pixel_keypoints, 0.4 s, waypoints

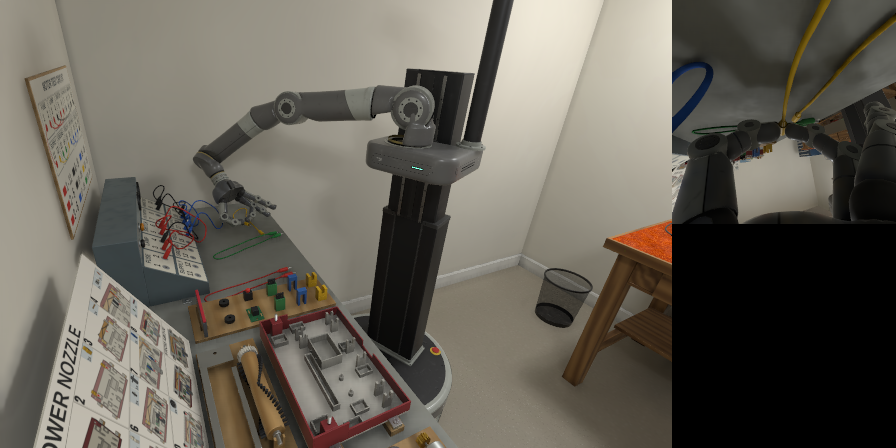R -333 -6 1309, 52 85 -4, 70 -40 59, 5, tips 0 -17 157, 30 109 169, 0 11 160, -30 116 165. Base. Camera 609, 6 -90 -43

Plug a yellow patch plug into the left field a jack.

R393453498408495501411493496t500506497i500493504m500490494r500496502 B500500500
